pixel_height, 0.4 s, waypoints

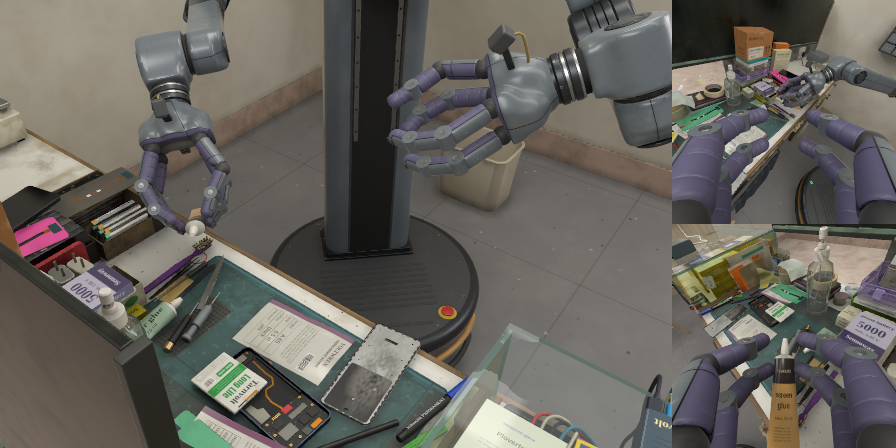R -213 564 731, 23 57 -79, -97 15 -18, 34, tips 22 -26 175, 22 26 176, -22 22 177, -22 -22 177. L 90 392 681, -89 44 13, 4 -21 98, 47, tips 22 37 176, 22 -29 176, -22 -29 176, -22 29 176. Camera 693, 0 62 78, 100 0 0

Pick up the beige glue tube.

R210214136490468497501t500500500i500501500m500483494r499518494 L369152270500508491453t500480495i500522493m500522493r500478493
